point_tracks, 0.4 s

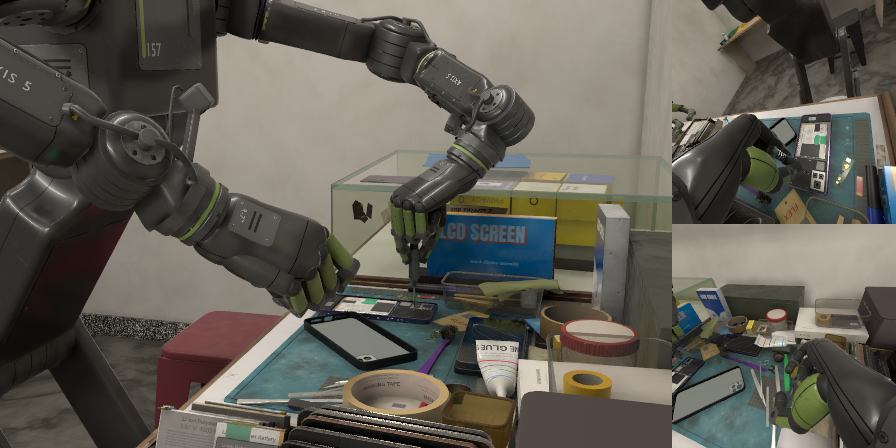R -29 64 729, 20 62 76, 95 5 -30, 16, tips 17 25 107, 17 69 108, 6 44 74, -10 40 66, -21 39 59. L 107 42 1034, -6 96 27, 95 -3 32, 2, tips 17 -34 124, 16 -56 126, 6 -45 62, -10 -44 55, -20 -38 54. Base. Camera 349, -1 -98 -21
0: (272.7, 210.7, 0.637)
1: (288.3, 287.0, 0.734)
2: (323.2, 289.9, 0.723)
3: (0.017, 0.025, 0.107)
4: (0.017, 0.069, 0.108)
5: (0.006, 0.044, 0.074)
6: (-0.010, 0.040, 0.066)
7: (-0.021, 0.039, 0.059)
10: (421.0, 168.0, 1.002)
11: (420.2, 253.2, 1.037)
12: (405.8, 253.8, 1.030)
13: (0.017, -0.034, 0.124)
14: (0.016, -0.056, 0.126)
15: (0.006, -0.045, 0.062)
16: (-0.010, -0.044, 0.055)
17: (-0.020, -0.038, 0.054)
base: (0.000, 0.000, 0.000)

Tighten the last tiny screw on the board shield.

0: (272.7, 210.6, 0.637)
1: (288.1, 287.0, 0.734)
2: (323.3, 289.8, 0.723)
5: (0.006, 0.044, 0.073)
7: (-0.021, 0.040, 0.059)
10: (421.1, 172.3, 1.003)
11: (419.8, 257.2, 1.038)
12: (406.5, 257.8, 1.032)
13: (0.018, -0.052, 0.118)
14: (0.020, -0.036, 0.118)
17: (-0.020, -0.038, 0.055)
